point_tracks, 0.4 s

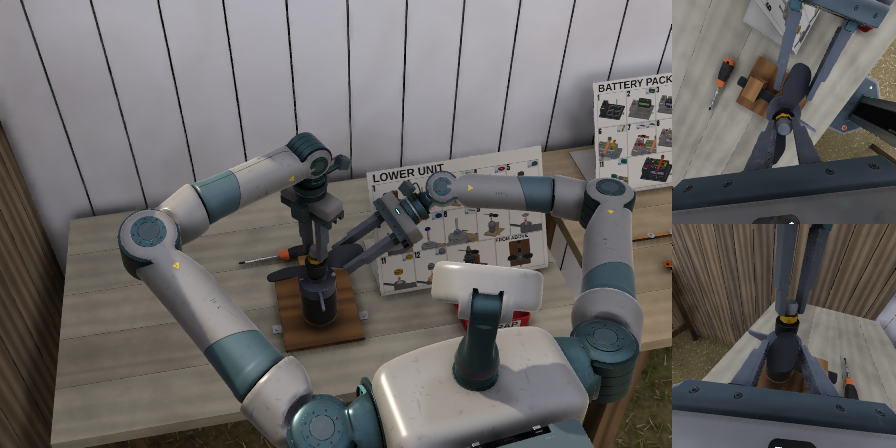R 18 73 1712, -82 57 6, -40 -63 67, 54. L -44 56 1661, 3 71 70, 76 44 -48, 28. Camera 2287, -3 -71 -70
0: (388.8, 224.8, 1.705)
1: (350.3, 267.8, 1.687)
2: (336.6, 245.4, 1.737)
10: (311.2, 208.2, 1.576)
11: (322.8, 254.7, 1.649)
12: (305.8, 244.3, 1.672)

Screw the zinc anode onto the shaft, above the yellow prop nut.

0: (388.9, 224.9, 1.705)
1: (350.4, 267.9, 1.687)
2: (336.7, 245.5, 1.736)
10: (310.7, 208.3, 1.575)
11: (313.2, 253.1, 1.652)
12: (314.8, 246.1, 1.667)
